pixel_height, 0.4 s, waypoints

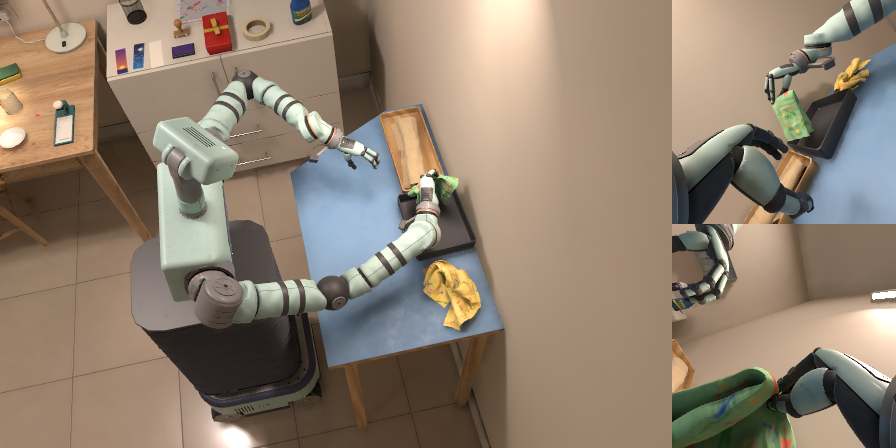R 151 1430 1021, 36 50 79, -11 -82 56, 0, tips 12 29 106, 17 43 106, 3 41 106. L -44 1484 1112, 33 94 -8, -91 34 23, 58, tips 13 -4 104, 18 -74 105, 3 -74 105. Base. Camera 1616, -7 85 52, 100 9 0

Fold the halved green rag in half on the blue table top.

R432176186502500500500t501515495i499491497m501494497 L363164133500500500499t499500500i500500500m500500500 B500500500
